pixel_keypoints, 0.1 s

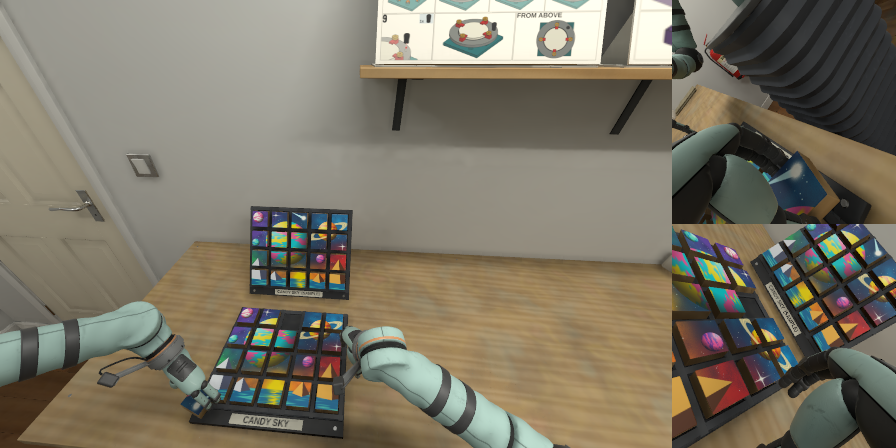R 35 306 563, 1 83 56, -32 -53 79, 61, tips 12 2 105, 18 76 105, 3 76 105. L -286 364 514, -1 83 56, -92 -22 32, 45, tips 13 -9 105, 17 -67 106, 3 -67 106. Base. Head 4 32. Camera 664, 0 -83 -56

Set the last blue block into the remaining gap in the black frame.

R526649485533724483514672489t500500500i500500500m500500500 L371686561376729536398730574t501482498i500511499m500507499 E500500
